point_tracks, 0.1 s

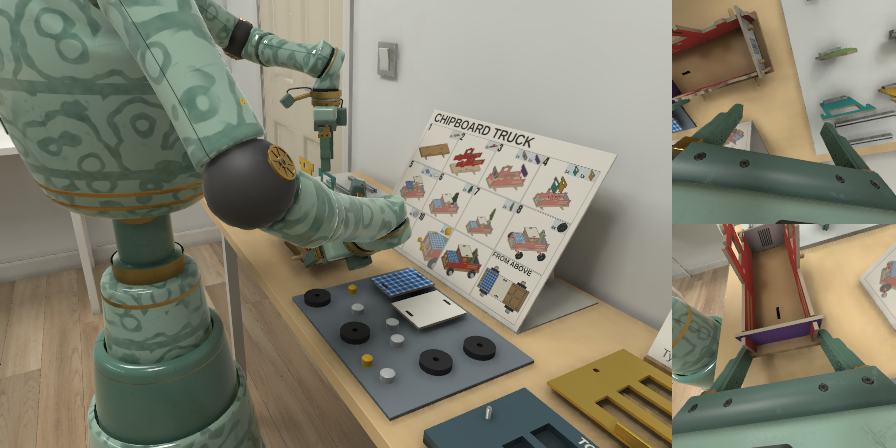R -5 59 921, -36 30 89, 89 -17 42, 91. L -19 -145 1113, 2 94 35, 4 -35 94, 109. Base. Camera 450, 0 -92 -39
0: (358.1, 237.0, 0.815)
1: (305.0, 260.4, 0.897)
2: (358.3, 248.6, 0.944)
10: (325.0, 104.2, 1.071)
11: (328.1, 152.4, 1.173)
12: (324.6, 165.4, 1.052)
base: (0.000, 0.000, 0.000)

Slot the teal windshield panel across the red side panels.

0: (358.2, 237.3, 0.814)
1: (307.4, 259.5, 0.899)
2: (356.0, 248.7, 0.942)
10: (325.4, 100.3, 1.127)
11: (320.8, 145.9, 1.230)
12: (332.4, 158.4, 1.113)
